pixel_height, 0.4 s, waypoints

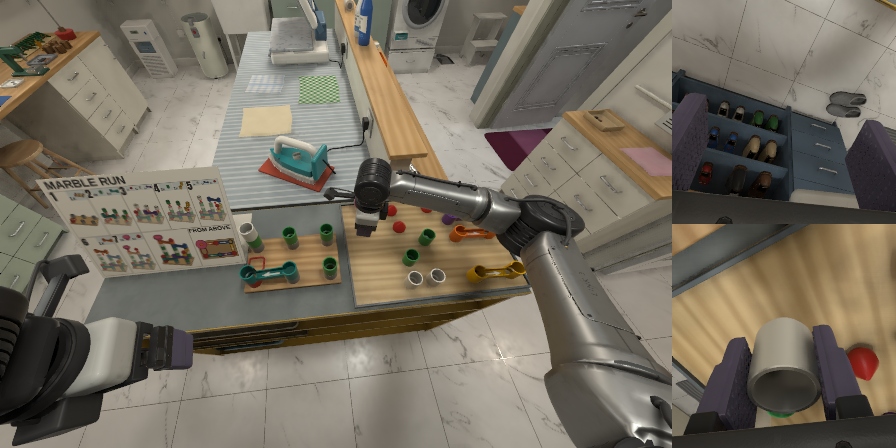R 79 524 330, 0 100 0, 16 0 99, 39. L -238 318 0, 0 100 0, 95 0 31, 94. Base. Head -18 57. Camera 657, 0 84 54, 100 0 0

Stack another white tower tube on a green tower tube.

R305223140500500500490 L136366339
